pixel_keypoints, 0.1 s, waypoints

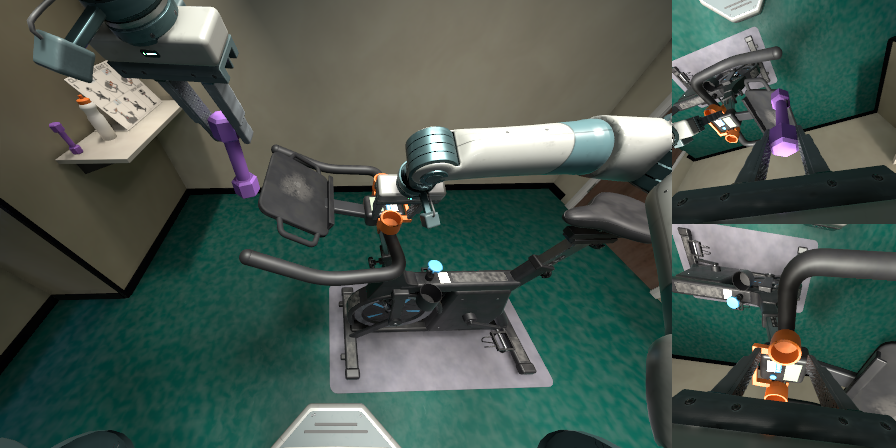R 146 -26 624, -1 31 95, -100 2 -1, 79. L -169 -148 390, 7 28 96, -99 -12 11, 40. Base. Head 0 47. Camera 1504, 0 -68 -73

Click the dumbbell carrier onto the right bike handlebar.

R568424497572458497538460497 L343258494380360494409363496 B500500500
